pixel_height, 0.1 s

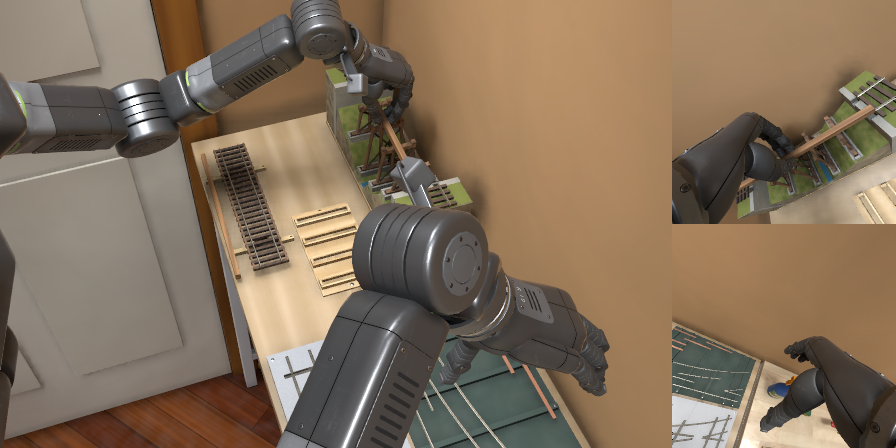R 154 604 352, 0 100 0, 99 0 15, 96, tips 15 -12 123, 21 106 124, 4 106 125, -13 107 122, -28 104 102. L 70 804 917, -2 100 9, -94 1 -35, 4, tips 15 -35 125, 24 -54 126, 6 -54 125, -10 -40 59, -20 -38 54. Base. Camera 964, -1 76 65, 100 1 0

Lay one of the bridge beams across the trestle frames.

R513363361500500500500t500500500 L384116154500500500496t500492498i499505499m499505498r500500500l501500500 B500500500
